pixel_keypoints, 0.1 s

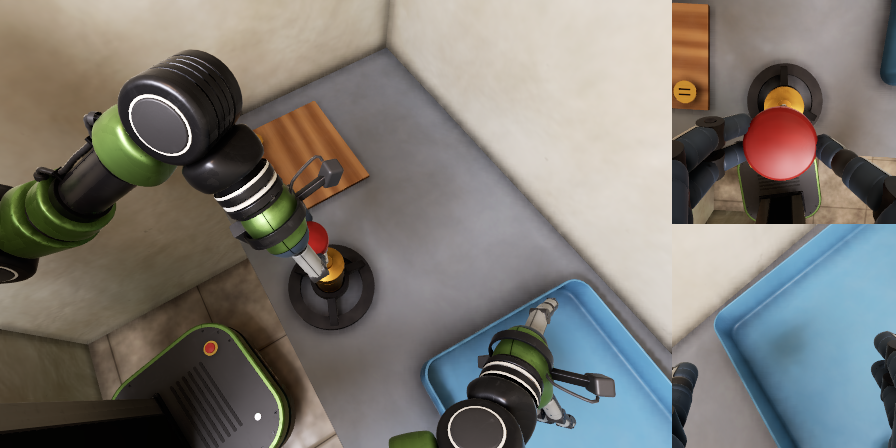R 296 186 503, 70 19 68, -6 98 -21, 126, tips 0 -75 146, 12 74 147, -12 74 147. L -36 22 485, 24 27 93, 47 81 -36, 44, tips 0 29 144, 12 -31 146, -12 -32 146. Base. Camera 1522, -5 -41 -91

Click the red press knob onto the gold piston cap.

R683711500 L452478531492541530475496518t500457477i500540483m500541483 B500500500
